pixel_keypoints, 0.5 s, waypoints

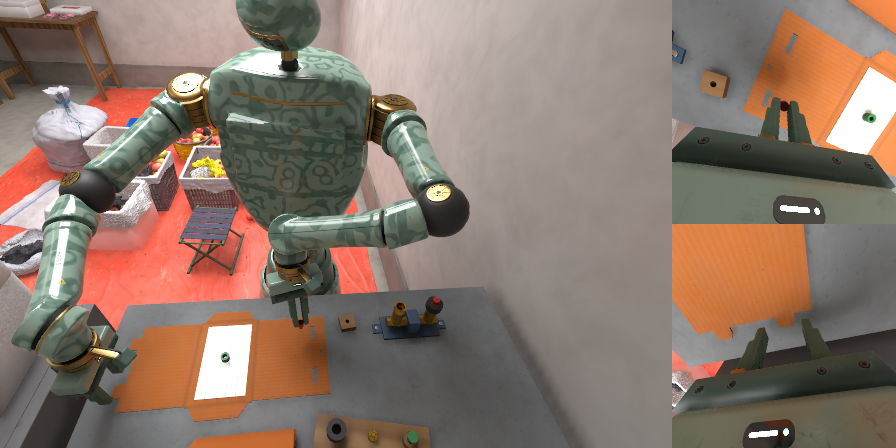R -441 312 622, -5 74 67, 11 67 -74, 48. L -80 212 711, 7 92 39, -94 19 -28, 12. Base. Camera 709, 6 -74 -67

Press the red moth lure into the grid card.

R246693500 L402591455397660462405663447 B500500500
